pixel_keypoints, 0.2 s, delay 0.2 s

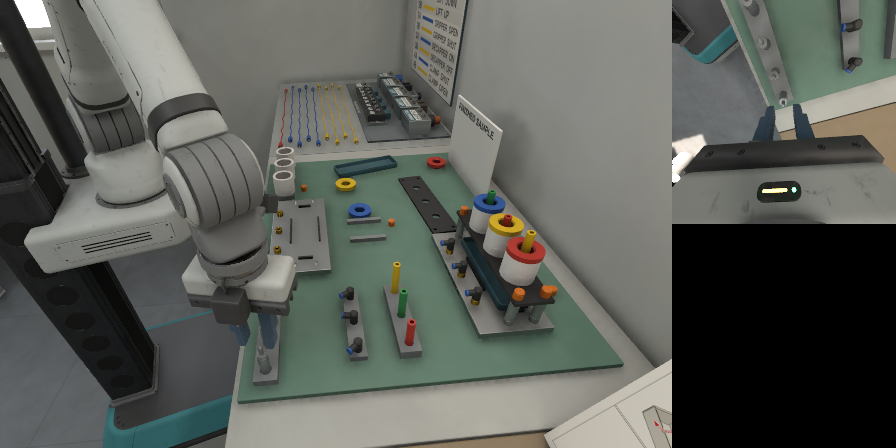R -100 140 456, 3 80 60, 99 6 -14, 26. Base. Camera 1302, -3 -80 -59

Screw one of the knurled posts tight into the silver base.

R404574519404670516439676516
